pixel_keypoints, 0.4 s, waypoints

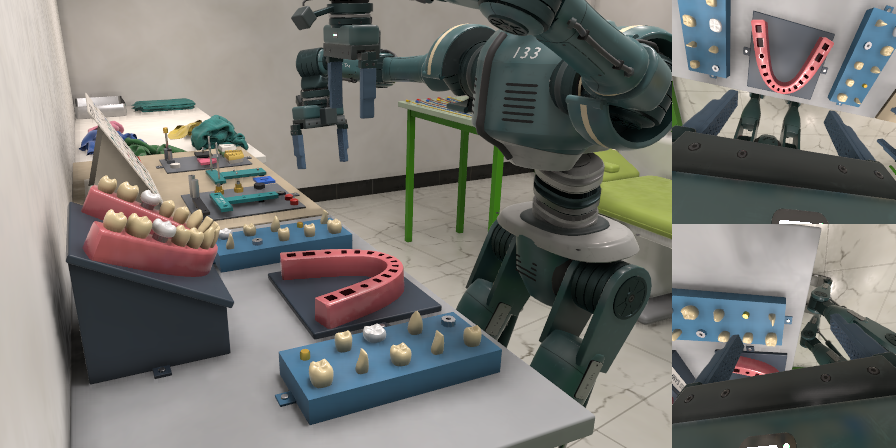R -29 -142 1328, 9 98 20, 76 -20 62, 110. L 23 -188 946, 2 94 33, -38 -30 87, 110. Base. Camera 469, -2 -94 -33

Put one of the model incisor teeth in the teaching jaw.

R485342448458431473514421450 L514206497497317496534333498 B500500500
